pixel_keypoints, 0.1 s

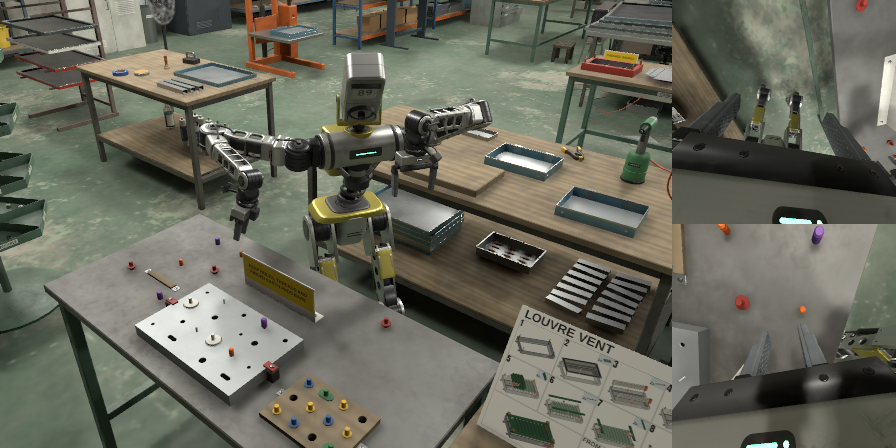R -314 30 1818, -25 80 55, 30 -47 83, 37. L 231 -104 1664, 0 87 50, -94 17 -29, 110. Base. Camera 1051, 0 -87 -50

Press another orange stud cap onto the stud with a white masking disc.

R409474517398522519409510517 L578391500 B500500500
